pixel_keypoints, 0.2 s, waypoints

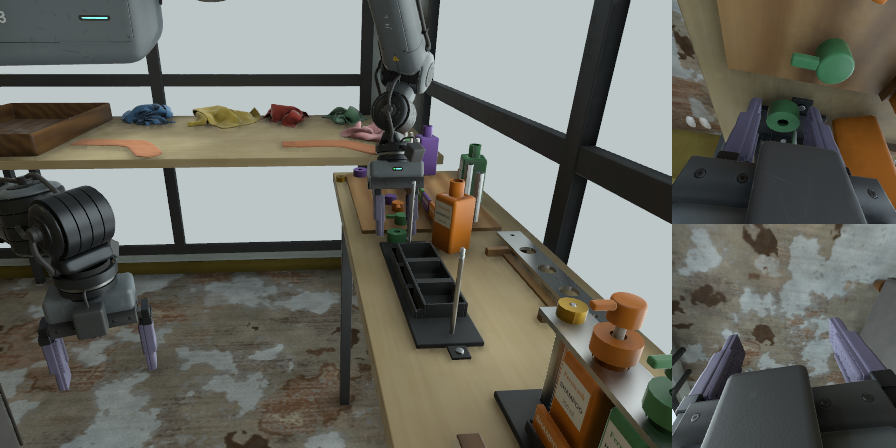R -300 188 596, -1 92 40, -93 14 -34, 94. L 109 9 825, 2 100 6, 100 -3 6, 48. Base. Camera 1163, 1 -92 -40

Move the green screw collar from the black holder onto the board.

R255594500 L557407500571505499545506500 B500500500
